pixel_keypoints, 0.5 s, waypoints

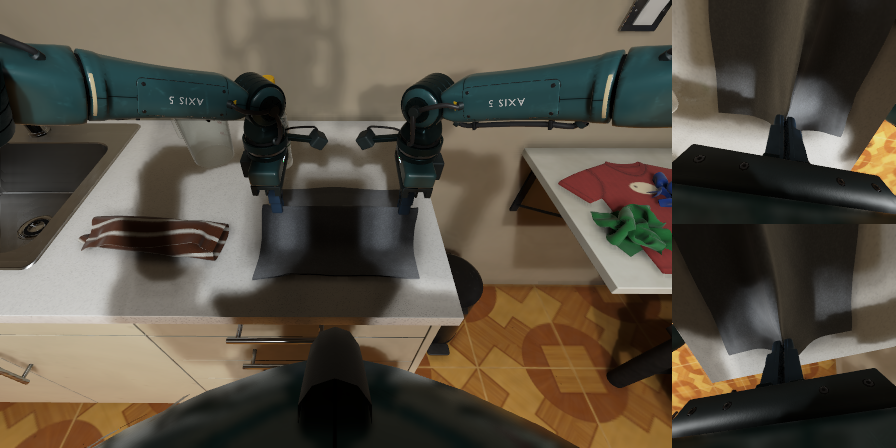R 128 -34 603, -1 66 75, 2 -75 66, 4. L -112 -37 609, 0 67 74, -2 74 -67, 4. Base. Head 0 48. Camera 1407, 0 -67 -74

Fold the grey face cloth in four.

R583331449570427460569417455 L427329451437425461439416455
